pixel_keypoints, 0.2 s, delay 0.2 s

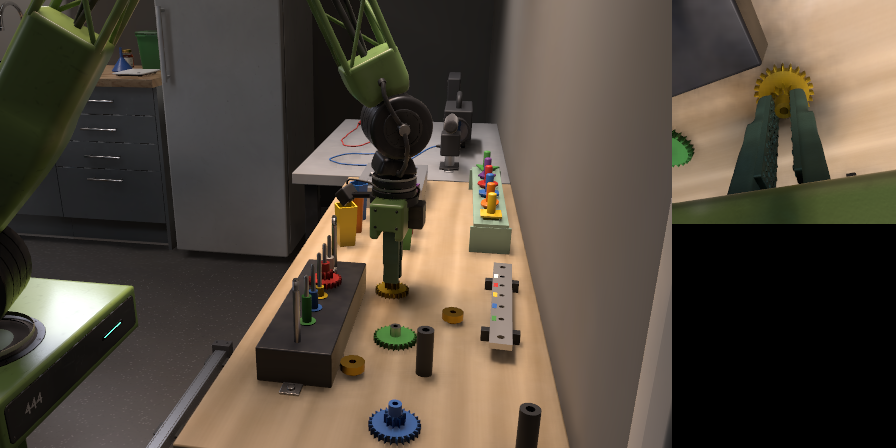R 85 88 974, 1 94 33, 28 -32 91, 12. Base. Camera 426, 0 -94 -33

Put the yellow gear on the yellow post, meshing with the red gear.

R556452492554570498557562486 B500500500
